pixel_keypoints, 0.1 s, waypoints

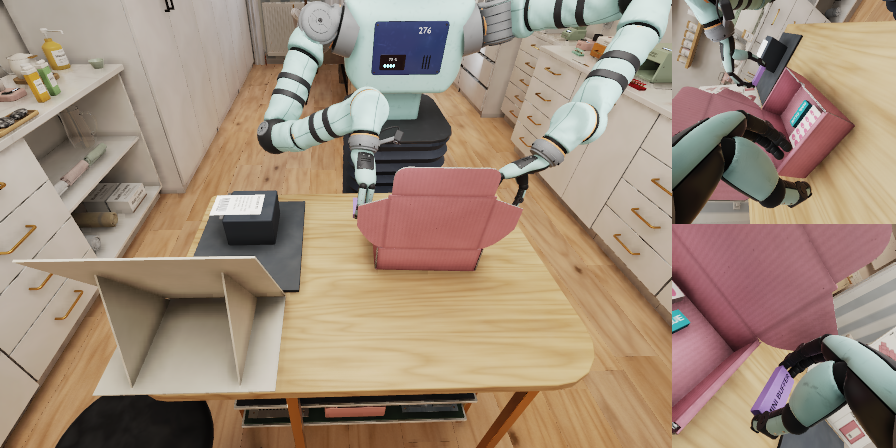R 54 -40 749, -14 78 62, -1 62 -78, 54, tips 13 6 105, 17 72 105, 3 72 105. L 362 -42 752, -5 90 43, 100 1 9, 38, tips 13 -14 104, 18 -64 105, 3 -65 105. Base. Camera 565, 0 -77 -64

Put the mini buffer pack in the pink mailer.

R570404509554465501558489516t501522497i500486499m500492499 L680387500676470500653469500t500501500i500501500m500501500 B500500500
